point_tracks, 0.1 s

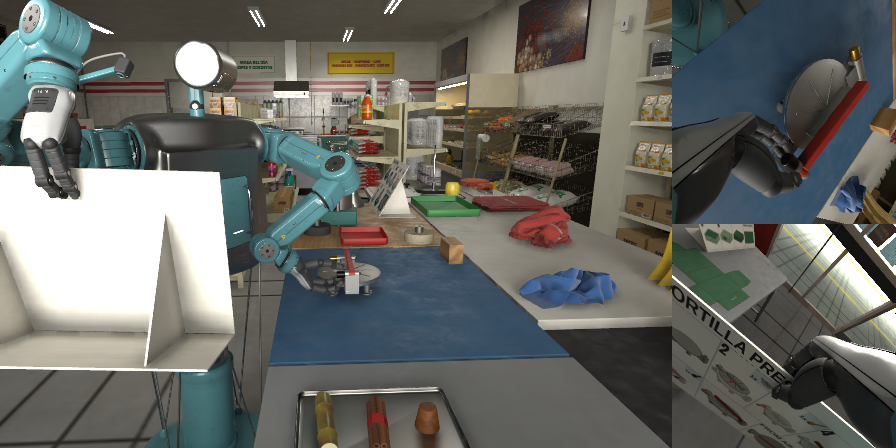R -375 -50 651, 1 87 49, 1 49 -87, 0, tips 14 40 124, 22 51 125, 6 52 125. L 7 135 1258, 99 -4 13, 3 -87 -49, 31, tips 15 -25 124, 24 -69 125, 7 -74 125. Base. Camera 504, -1 -97 -23
0: (42.3, 102.3, 0.593)
1: (72.6, 184.6, 0.660)
2: (65.6, 190.5, 0.643)
3: (0.014, 0.040, 0.124)
4: (0.022, 0.051, 0.125)
5: (0.006, 0.052, 0.125)
10: (293.3, 275.2, 1.242)
11: (337.8, 264.8, 1.245)
12: (337.2, 280.2, 1.271)
13: (0.015, -0.025, 0.124)
14: (0.024, -0.069, 0.125)
15: (0.007, -0.074, 0.125)
base: (0.000, 0.000, 0.000)

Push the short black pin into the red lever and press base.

0: (41.9, 101.6, 0.593)
1: (72.5, 183.8, 0.660)
2: (65.4, 189.9, 0.642)
3: (0.022, 0.076, 0.104)
4: (0.018, 0.032, 0.115)
5: (0.005, 0.034, 0.113)
10: (286.7, 272.0, 1.240)
11: (331.2, 261.8, 1.244)
12: (330.8, 277.0, 1.269)
15: (0.006, -0.071, 0.125)
